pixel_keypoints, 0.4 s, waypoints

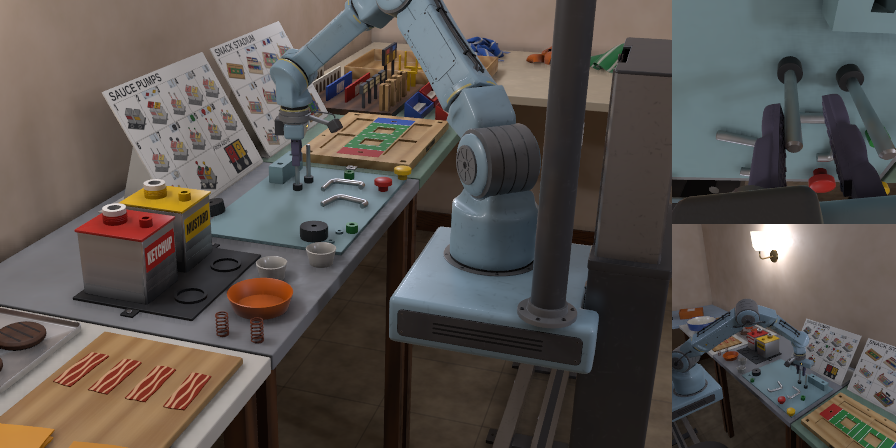R -87 -141 1974, 1 92 38, 9 -38 92, 25. Base. Camera 688, -1 -93 -38

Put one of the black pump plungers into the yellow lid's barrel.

R458327501459408507460403495 B500500500
